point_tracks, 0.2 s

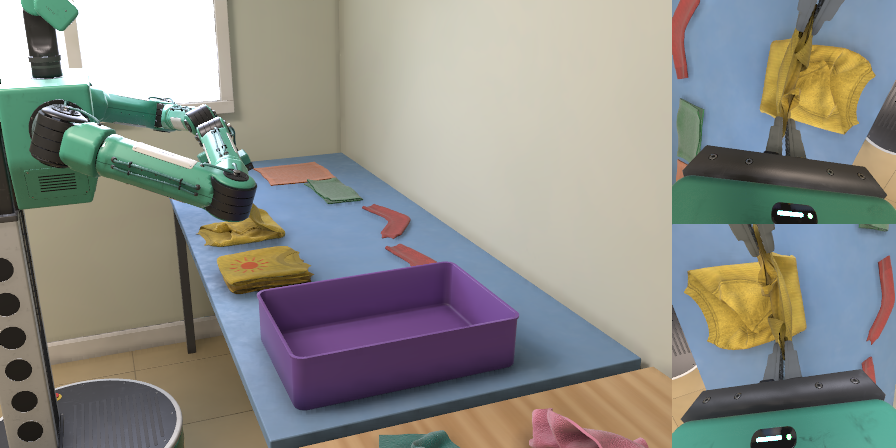R -257 -80 1986, 32 77 56, 86 -48 17, 4. L -306 -122 2101, 42 86 29, -84 49 -24, 6. Base. Camera 740, -2 -94 -34
0: (226.3, 159.7, 1.920)
1: (239.8, 196.5, 1.984)
2: (247.4, 192.4, 1.988)
10: (213.4, 146.2, 2.066)
11: (228.4, 184.2, 2.098)
12: (236.0, 180.1, 2.104)
base: (0.000, 0.000, 0.000)

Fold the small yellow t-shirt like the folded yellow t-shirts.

0: (217.7, 168.1, 1.918)
1: (232.8, 204.1, 1.984)
2: (240.9, 199.3, 1.988)
10: (205.4, 154.1, 2.064)
11: (222.2, 191.4, 2.097)
12: (229.9, 186.7, 2.103)
